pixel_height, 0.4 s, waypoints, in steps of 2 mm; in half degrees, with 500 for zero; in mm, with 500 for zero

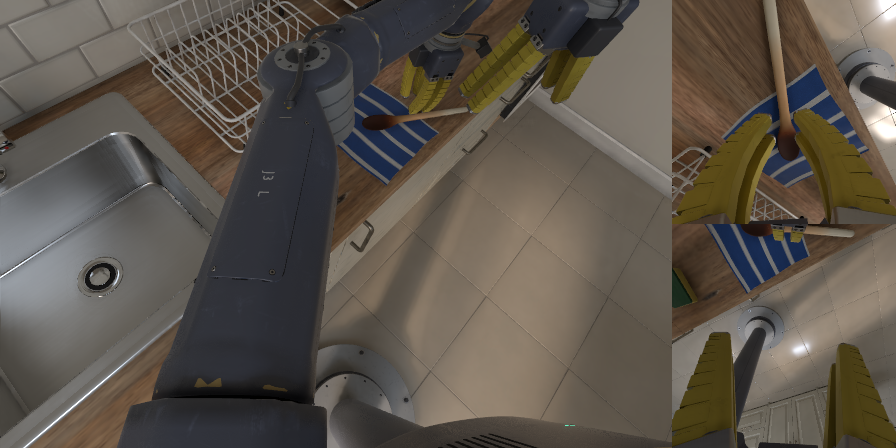R 293 336 366, 0 100 0, 97 0 25, 110. L 235 535 548, 0 100 0, 27 0 -96, 25. Camera 1495, 10 91 41, 99 -11 0

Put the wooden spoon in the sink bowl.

R509098579 L404118451500499500499
